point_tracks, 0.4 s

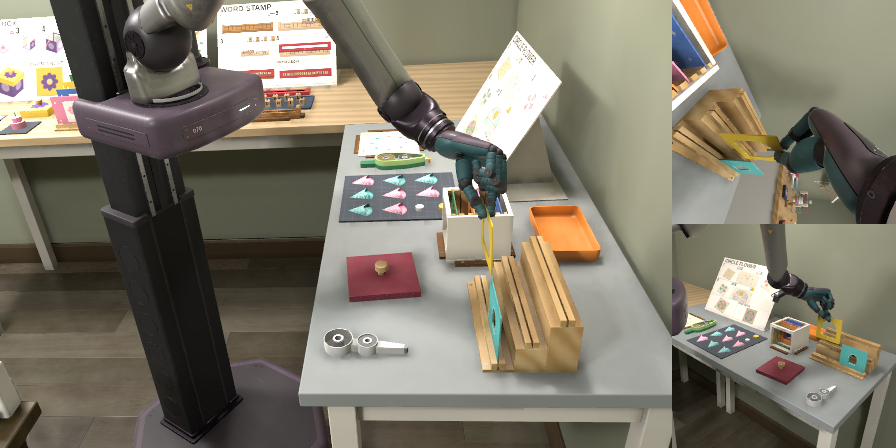R 240 -23 971, 10 96 -26, 96 -16 -22, 0, tips 15 38 125, 17 49 125, 6 44 65, -9 41 57, -21 41 52. Base. Camera 669, -8 -86 -50
0: (475.5, 138.0, 1.003)
1: (481.0, 209.3, 0.973)
2: (493.9, 207.2, 0.969)
3: (0.015, 0.038, 0.125)
4: (0.017, 0.049, 0.125)
5: (0.006, 0.044, 0.065)
6: (-0.009, 0.041, 0.057)
7: (-0.021, 0.041, 0.052)
base: (0.000, 0.000, 0.000)

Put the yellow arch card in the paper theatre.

0: (466.0, 100.6, 1.053)
1: (470.7, 167.4, 1.024)
2: (483.0, 165.3, 1.019)
3: (0.017, 0.051, 0.121)
4: (0.018, 0.043, 0.122)
5: (0.006, 0.045, 0.063)
6: (-0.010, 0.042, 0.056)
